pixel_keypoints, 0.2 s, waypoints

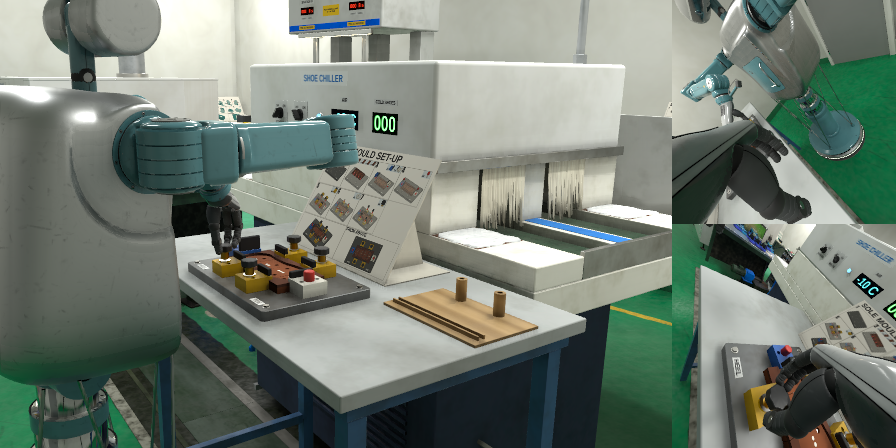R -240 45 1375, 0 98 22, 31 -21 93, 39, tips 15 20 124, 24 74 125, 6 74 125. L -500 -81 1613, -1 97 22, -40 -21 89, 64, tips 15 -7 124, 21 -87 126, 4 -86 125. Base. Camera 442, 1 -97 -23

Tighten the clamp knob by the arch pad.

R387448500389534497388524503t500500500i500500500m500500500 L300380500301447502305456498t500500500i500500500m500500500 B500500500
